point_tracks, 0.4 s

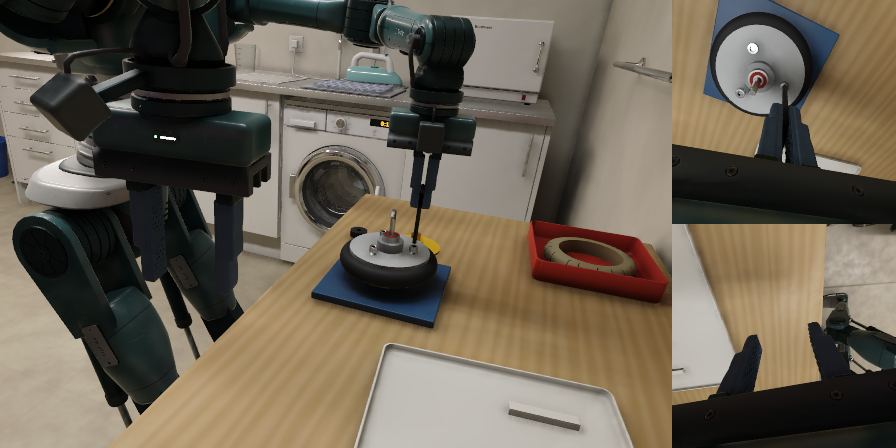R -112 34 363, -8 92 38, -98 -15 15, 49. L 121 -36 674, -7 92 38, 98 14 -15, 5. Base. Camera 371, 6 -92 -38
0: (182.2, 109.8, 0.318)
1: (231.4, 274.9, 0.358)
2: (148.0, 260.6, 0.369)
10: (432.4, 112.6, 0.628)
11: (428.9, 198.8, 0.672)
12: (411.0, 196.5, 0.676)
base: (0.000, 0.000, 0.000)

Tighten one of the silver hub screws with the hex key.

0: (181.9, 109.5, 0.317)
1: (231.1, 274.8, 0.358)
2: (147.7, 260.4, 0.368)
10: (434.7, 112.6, 0.630)
11: (426.2, 196.4, 0.681)
12: (417.5, 198.7, 0.669)
